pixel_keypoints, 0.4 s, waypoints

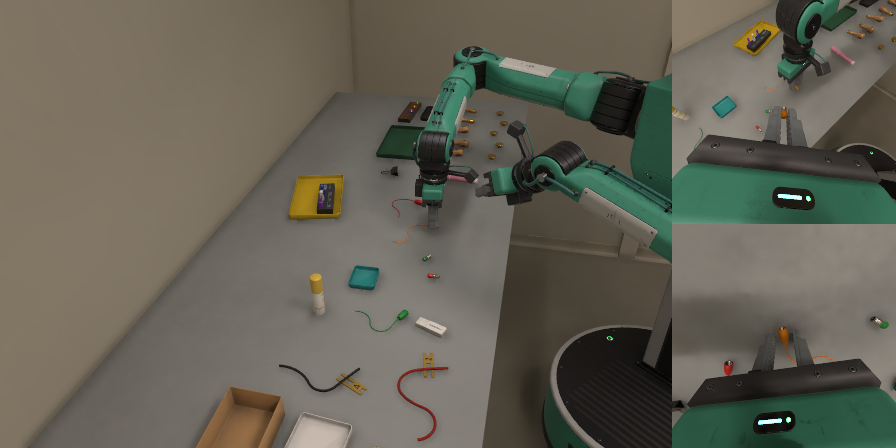R 248 -8 1453, 8 83 55, -22 55 -80, 26. L 309 -68 1183, -38 16 91, 91 -11 40, 9. Camera 832, -7 -83 -55

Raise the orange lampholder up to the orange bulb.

R596436503596490503595505503 L686430500650449498643451501
